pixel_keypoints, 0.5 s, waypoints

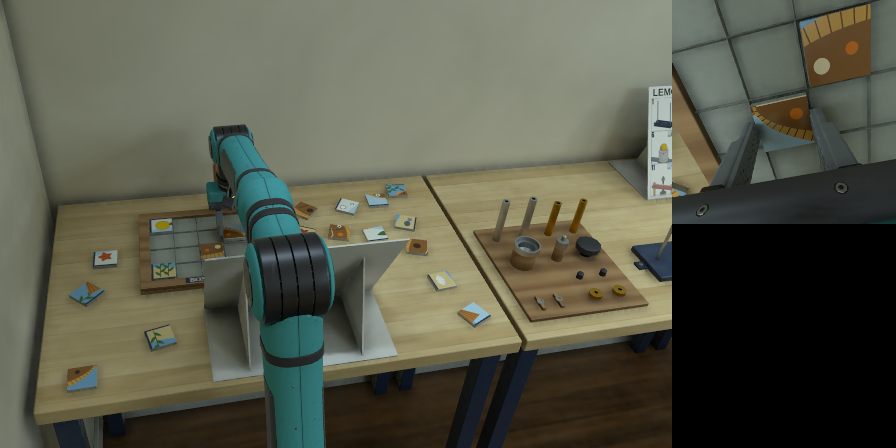R -237 10 1566, -7 79 61, -97 9 -23, 50. Base. Camera 1010, 7 -79 -61

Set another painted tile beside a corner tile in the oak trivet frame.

R396443501414505502380510501 B500500500
